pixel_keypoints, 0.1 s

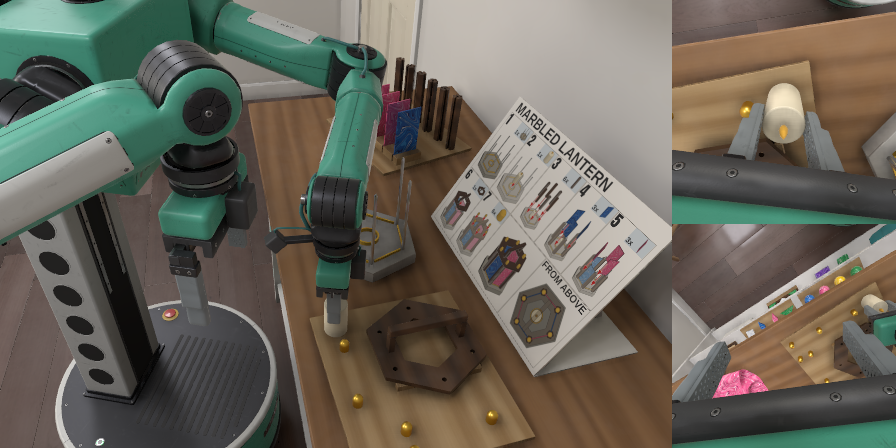R -125 52 602, -1 78 63, 18 -62 77, 110. L -1 133 914, -1 78 62, 11 -62 78, 38. Base. Camera 740, 1 -78 -63

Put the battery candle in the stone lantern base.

R368433500361638500402514500 L499537500500614484498627516 B500500500
